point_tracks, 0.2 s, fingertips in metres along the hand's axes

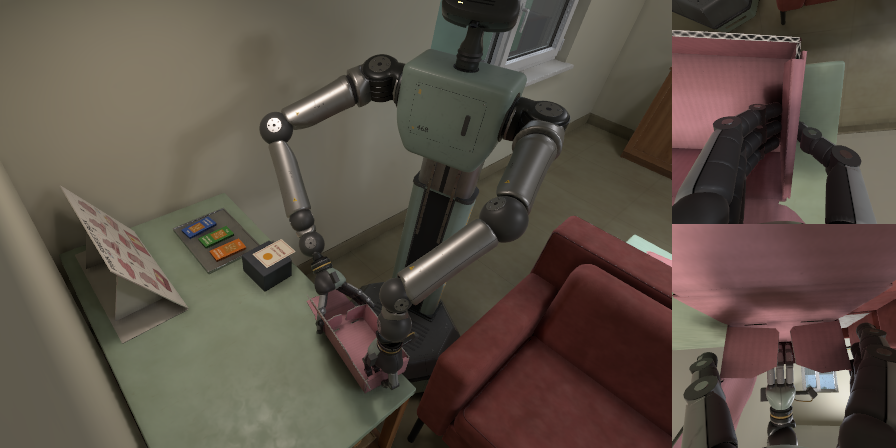R 26 269 1223, 42 90 -12, 82 -32 47, 126, tips 0 -87 139, 23 85 141, 0 84 142, -23 84 142. L 118 398 1107, -5 75 66, 49 60 -63, 10, tips 0 18 145, 23 -11 147, 0 -10 147, -23 -11 146. Base. Camera 1824, 7 -75 -65
0: (326.8, 278.2, 1.238)
1: (323.0, 327.3, 1.189)
2: (364.2, 305.8, 1.257)
3 thumb: (0.000, -0.087, 0.139)
4 index: (0.023, 0.085, 0.141)
5 middle: (0.000, 0.084, 0.142)
6 ring: (-0.023, 0.084, 0.142)
10: (386.4, 350.4, 1.027)
11: (383.4, 380.3, 1.097)
12: (377.1, 370.8, 1.116)
13 thumb: (0.000, 0.018, 0.145)
14 index: (0.023, -0.011, 0.147)
15 middle: (0.000, -0.010, 0.147)
16 ring: (-0.023, -0.011, 0.146)
base: (0.000, 0.000, 0.000)

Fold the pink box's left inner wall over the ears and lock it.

0: (326.9, 278.5, 1.237)
1: (323.1, 327.6, 1.188)
2: (364.3, 306.2, 1.256)
3 thumb: (0.000, -0.079, 0.144)
4 index: (0.023, 0.085, 0.142)
6 ring: (-0.023, 0.081, 0.144)
10: (386.6, 350.4, 1.026)
11: (383.5, 380.0, 1.097)
12: (377.5, 371.1, 1.115)
14 index: (0.023, -0.010, 0.146)
15 middle: (0.000, -0.010, 0.146)
16 ring: (-0.023, -0.006, 0.146)
base: (0.000, 0.000, -0.001)
